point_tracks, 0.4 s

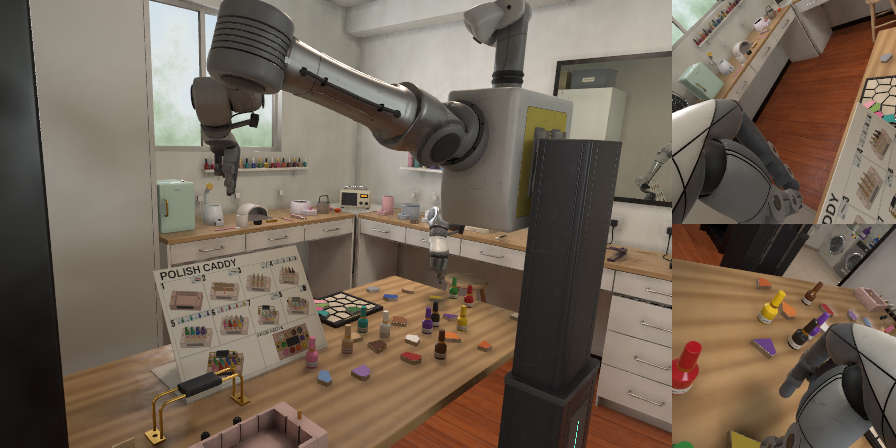R 379 193 1621, -4 99 15, -20 14 -97, 25, tips 14 22 134, 17 80 136, 7 47 81, -11 44 72. L -252 -84 1064, -4 98 22, 6 22 -97, 0, tips 17 -41 133, 20 -54 135, 7 -47 74, -11 -44 65. Base. Camera 579, 3 -98 -19
0: (442.0, 243.7, 1.604)
1: (439.3, 274.6, 1.643)
2: (439.7, 277.8, 1.599)
3: (0.014, 0.022, 0.134)
4: (0.017, 0.080, 0.136)
5: (0.007, 0.047, 0.081)
6: (-0.011, 0.044, 0.072)
10: (228.5, 136.5, 1.037)
11: (228.5, 188.4, 1.054)
12: (229.9, 187.2, 1.073)
13: (0.017, -0.041, 0.133)
14: (0.020, -0.054, 0.135)
15: (0.007, -0.047, 0.074)
16: (-0.011, -0.044, 0.065)
base: (0.000, 0.000, 0.000)

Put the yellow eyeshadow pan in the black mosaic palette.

0: (439.3, 253.0, 1.623)
1: (436.6, 283.1, 1.665)
2: (437.1, 286.7, 1.620)
3: (0.014, 0.021, 0.134)
4: (0.016, 0.080, 0.136)
5: (0.007, 0.046, 0.080)
10: (228.7, 136.3, 1.037)
11: (228.7, 188.2, 1.054)
12: (230.1, 187.0, 1.073)
13: (0.018, -0.045, 0.133)
14: (0.019, -0.056, 0.135)
